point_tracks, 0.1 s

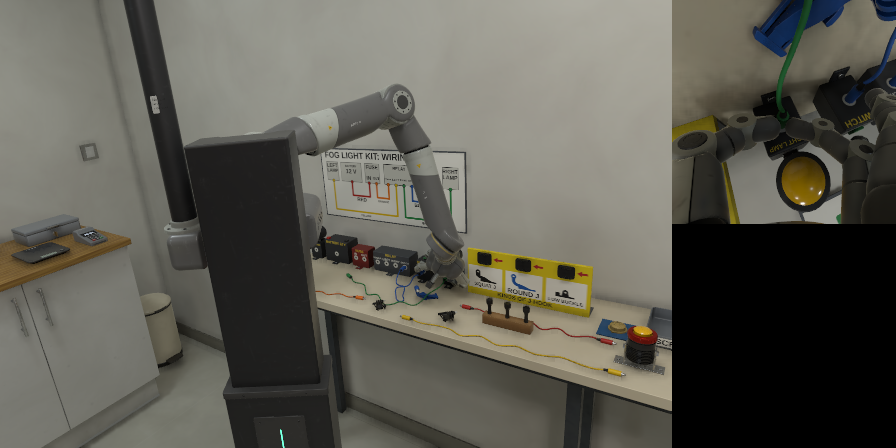R 363 173 1560, 22 45 87, -75 -49 45, 4, tips 0 -16 158, 30 94 176, 0 11 161, -30 95 176. Base. Camera 733, -10 -94 -31
0: (445.1, 262.0, 1.456)
1: (448.9, 278.0, 1.554)
2: (442.6, 274.0, 1.565)
3: (0.000, -0.016, 0.158)
4: (0.030, 0.094, 0.176)
5: (0.000, 0.011, 0.161)
6: (-0.030, 0.095, 0.176)
base: (0.000, 0.000, 0.000)

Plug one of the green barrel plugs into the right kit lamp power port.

0: (446.6, 260.4, 1.465)
1: (449.8, 275.8, 1.565)
2: (444.6, 272.5, 1.574)
3: (0.000, 0.001, 0.147)
5: (0.000, -0.015, 0.143)
